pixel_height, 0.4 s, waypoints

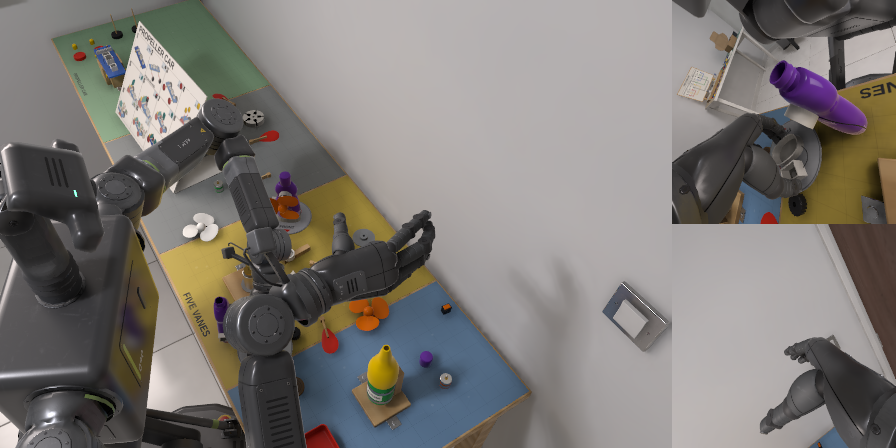R 61 593 499, 28 24 93, 95 -24 -22, 96, tips 15 -12 123, 21 106 124, 4 106 125, -13 107 122, -28 104 102. L -150 1124 609, 20 98 -8, 40 -1 92, 62, tips 14 -7 124, 24 -84 125, 6 -84 125, -10 -43 56, -22 -42 51. Base. Camera 1168, 0 77 64, 100 0 0

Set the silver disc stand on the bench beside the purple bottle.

R380220575t500500500 L262344038498502498486t501479498i499510499m500509499r500500500l500500500 B500500500
